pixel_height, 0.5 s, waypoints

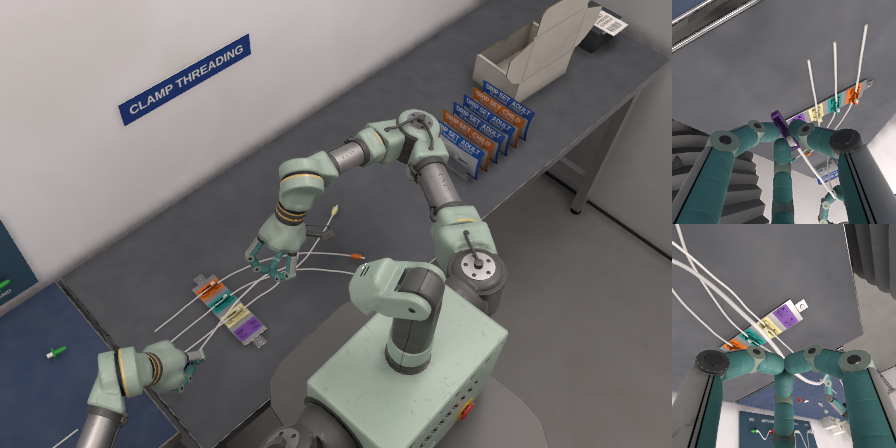R -117 1216 767, -29 91 -28, -30 -37 -88, 2, tips 0 -8 132, 8 4 133, -8 4 133. L -266 1276 596, 30 83 48, -77 -8 63, 10, tips 0 14 147, 9 -8 145, -9 -8 146. Base. Camera 1368, 1 81 59, 100 -2 0

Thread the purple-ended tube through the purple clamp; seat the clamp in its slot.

R268272152500500500499t500501499i499500500m502499499 L199346116498500501490t500495498i499503499m500504499 B500500500
